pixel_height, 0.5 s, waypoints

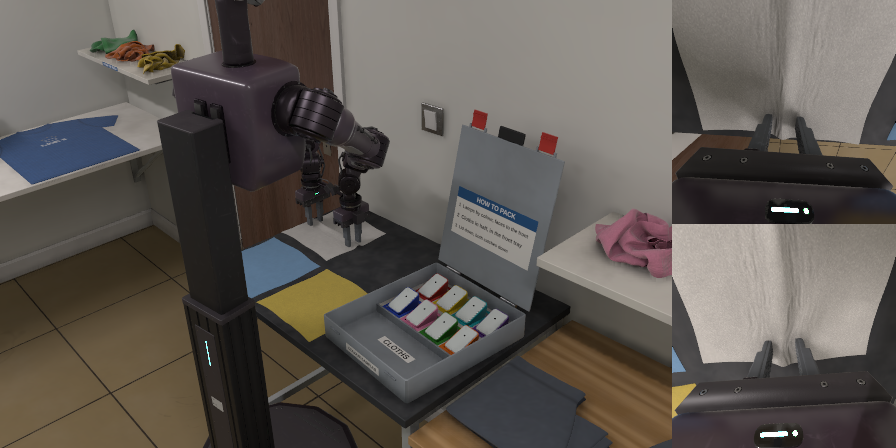R -17 1124 1962, 0 100 0, 78 0 63, 31. L -141 1124 2117, 0 100 0, -78 0 -63, 32. Base. Camera 1137, -3 48 88, 100 6 0

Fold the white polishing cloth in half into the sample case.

R352240011500501500490 L314219010500500500490 B500500500
